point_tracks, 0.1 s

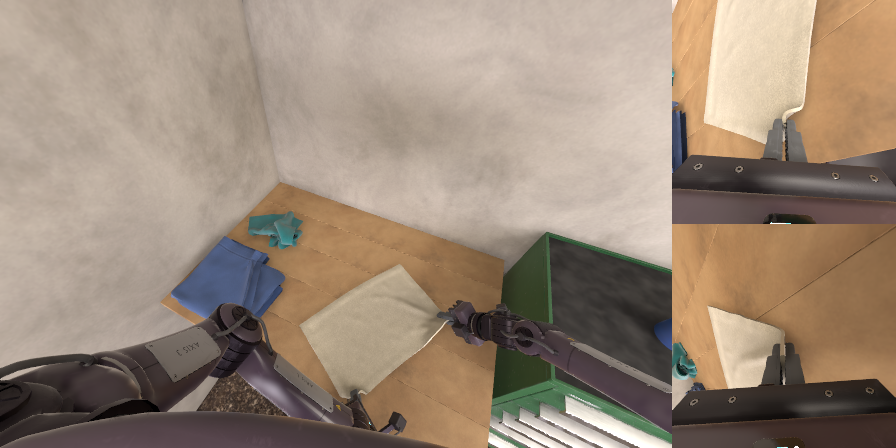R 332 289 807, -36 16 92, 49 87 4, 3. L 51 448 671, -3 -2 100, 48 87 3, 4. Base. Head 9 49. Camera 1606, 0 -66 -75
0: (474.8, 323.4, 0.697)
1: (439.9, 312.7, 0.807)
2: (443.4, 319.1, 0.808)
10: (360.7, 434.9, 0.551)
11: (357.0, 399.9, 0.671)
12: (352.6, 392.2, 0.671)
base: (0.000, 0.000, 0.000)
head: (0.151, 0.850)

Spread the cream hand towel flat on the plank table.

0: (474.8, 323.3, 0.697)
1: (437.5, 308.2, 0.806)
2: (445.8, 323.5, 0.808)
10: (360.8, 435.6, 0.550)
11: (359.9, 405.2, 0.671)
12: (349.8, 387.2, 0.669)
